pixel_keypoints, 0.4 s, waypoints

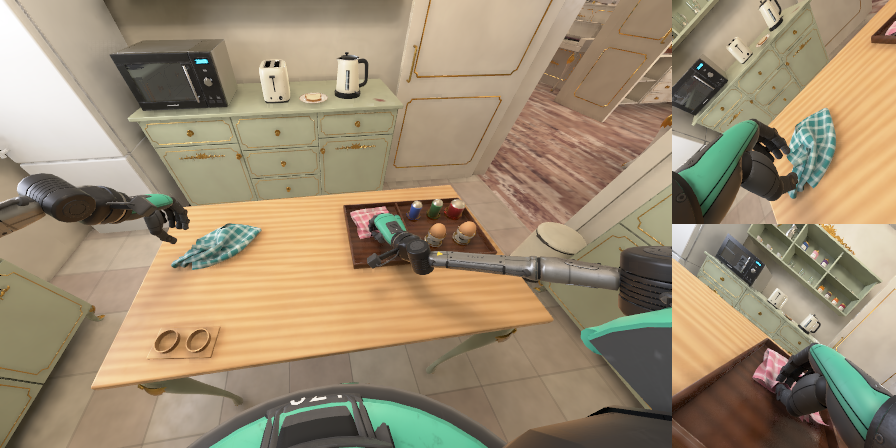R 121 27 713, -15 24 96, -25 -95 20, 0, tips 16 43 121, 20 58 124, 4 57 124, -12 56 122, -28 58 109. L -385 19 543, 0 68 73, -9 73 -68, 29, tips 15 -25 124, 21 -68 125, 4 -69 125, -12 -68 121, -28 -70 109. Base. Head -8 46. Camera 567, 0 -68 -74

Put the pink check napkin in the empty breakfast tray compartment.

R549499480536515486535506485t501504499i500496499m500498500r500499500l500500500 L311453500337520505346501496t500500500m500500500r500500500l500500500 B500500500
